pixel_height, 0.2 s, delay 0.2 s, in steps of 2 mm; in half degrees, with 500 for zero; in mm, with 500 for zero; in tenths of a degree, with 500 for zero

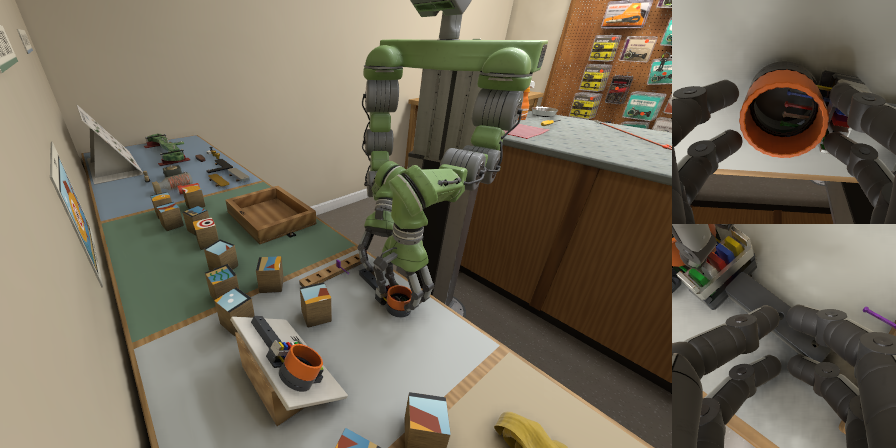R 97 521 679, -23 71 -67, -95 0 32, 4, tips 18 -10 146, 18 10 147, -18 10 146, -18 -10 147. L 143 504 561, 0 100 0, -65 0 76, 56, tips 19 36 146, 18 -36 146, -18 -37 146, -18 37 147. Base. Camera 1430, 0 50 87, 100 0 0

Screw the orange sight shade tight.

R373266454500500500501t500500500i500500500m500500500r500500500 L400290467499420500502t500501500i500500500m500500500r500500500 B500500500
